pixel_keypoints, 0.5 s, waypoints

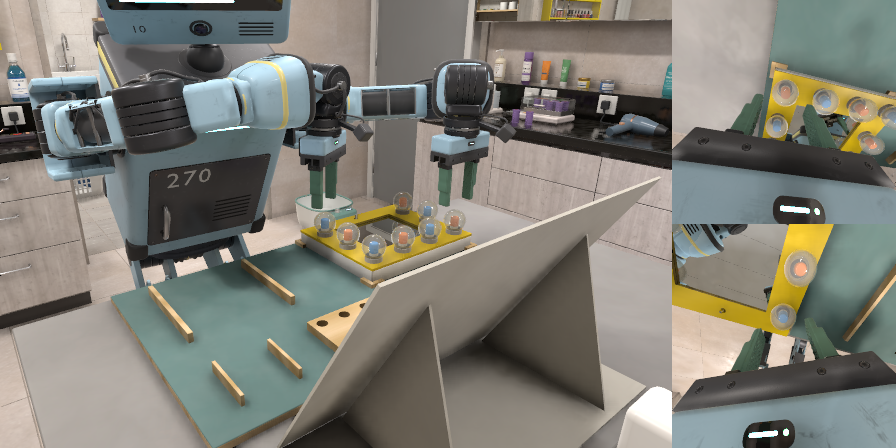R -23 -51 950, -1 93 36, -36 33 -87, 57. L 232 -54 965, 1 93 37, -80 23 -56, 57. Base. Camera 420, 0 -93 -37

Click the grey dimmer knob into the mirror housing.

R487358497 L623365500
